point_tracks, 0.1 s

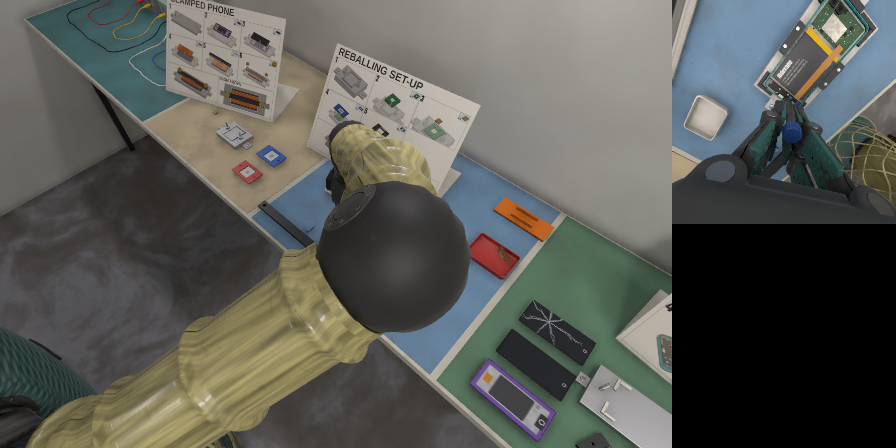R 30 -17 948, 1 59 81, -37 75 -54, 8. Base. Camera 856, -1 -58 -81
0: (348.7, 181.8, 0.851)
1: (349.9, 211.5, 0.955)
2: (345.7, 220.5, 0.940)
base: (0.000, 0.000, 0.000)

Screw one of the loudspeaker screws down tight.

0: (349.1, 185.8, 0.845)
1: (346.8, 215.2, 0.950)
2: (348.4, 224.3, 0.934)
